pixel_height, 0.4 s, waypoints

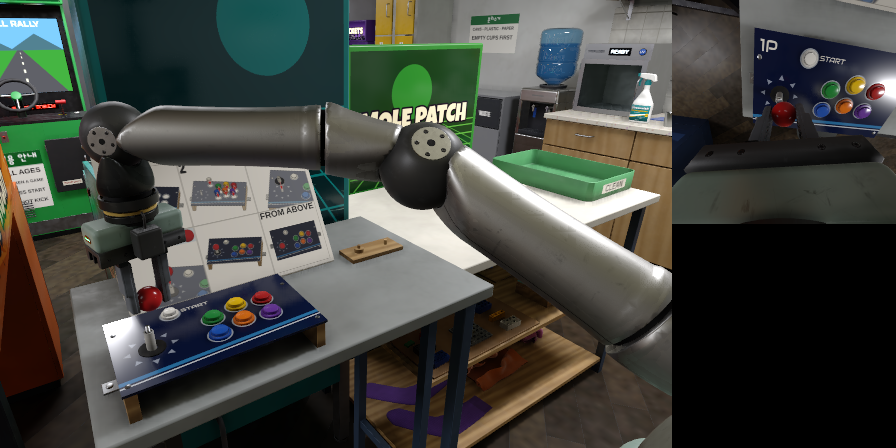R -260 325 527, 0 100 0, 69 0 72, 33. Base. Camera 456, 0 38 92, 100 1 0

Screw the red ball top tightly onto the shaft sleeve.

R143309115500500500468 B500500500
